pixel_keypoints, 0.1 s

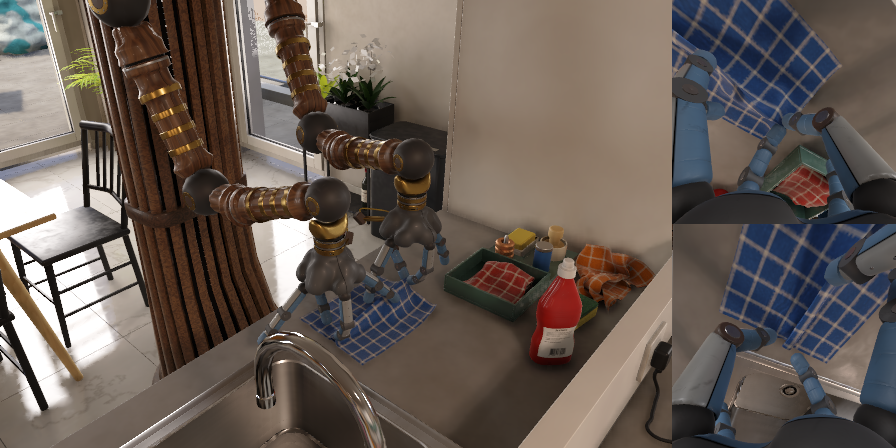R -6 203 1159, 3 88 48, 44 42 -79, 35, tips 0 -27 179, 145 0 158, 0 27 179, -147 0 157. L 161 118 1278, 2 88 48, -61 -37 70, 0, tips 0 10 176, 116 0 177, 0 -9 175, -116 0 177. Base. Camera 1686, -3 -88 -48

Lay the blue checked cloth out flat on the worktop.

R494573498489634500503660496t500500500i501500499m500500500r501500501 L574502497568570497574575497t500496498i500500500m500507496r499500500 B500500500
